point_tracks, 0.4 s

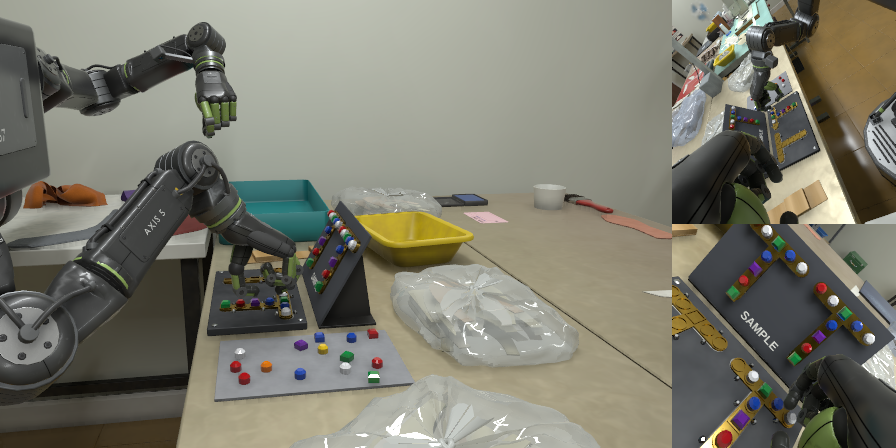R -101 108 830, 1 97 23, 92 -9 37, 12, tips 17 28 106, 17 67 110, 6 44 74, -10 40 66, -21 39 60. L -258 -173 1150, 0 97 24, -31 -23 92, 17, tips 17 -25 106, 17 -70 108, 6 -44 74, -10 -40 66, -21 -39 59. Base. Camera 1098, 0 -97 -23
0: (263.6, 216.8, 0.802)
1: (255.8, 298.1, 0.824)
2: (276.9, 295.0, 0.836)
3: (0.017, 0.028, 0.106)
4: (0.017, 0.067, 0.110)
5: (0.006, 0.044, 0.074)
6: (-0.010, 0.040, 0.066)
7: (-0.021, 0.039, 0.060)
10: (205.0, 77.1, 1.122)
11: (207.3, 137.2, 1.168)
12: (209.3, 138.8, 1.133)
13: (0.017, -0.025, 0.106)
14: (0.017, -0.070, 0.108)
15: (0.006, -0.044, 0.074)
16: (-0.010, -0.040, 0.066)
17: (-0.021, -0.039, 0.059)
base: (0.000, 0.000, 0.000)

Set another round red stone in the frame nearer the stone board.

0: (244.7, 238.4, 0.707)
1: (236.5, 330.0, 0.728)
2: (259.4, 325.1, 0.743)
3: (0.017, 0.028, 0.107)
4: (0.017, 0.066, 0.108)
7: (-0.021, 0.039, 0.059)
10: (204.9, 77.1, 1.122)
11: (207.3, 137.2, 1.168)
12: (209.3, 138.8, 1.133)
15: (0.006, -0.043, 0.074)
